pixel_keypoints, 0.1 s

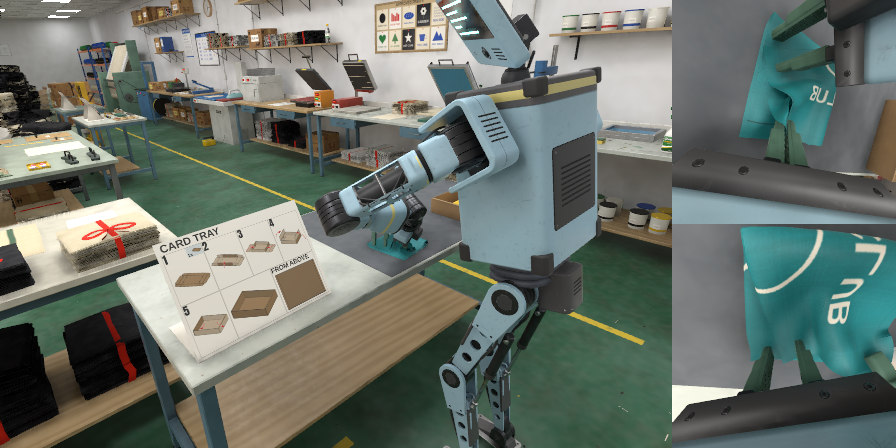R 160 69 1479, -3 99 14, 93 8 -36, 31. L 243 68 1412, 6 56 83, 59 -69 43, 2. Base. Camera 1474, -5 -92 -40

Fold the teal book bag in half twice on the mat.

R545479499539527498549529501 L571499500569526499568529502 B500500500
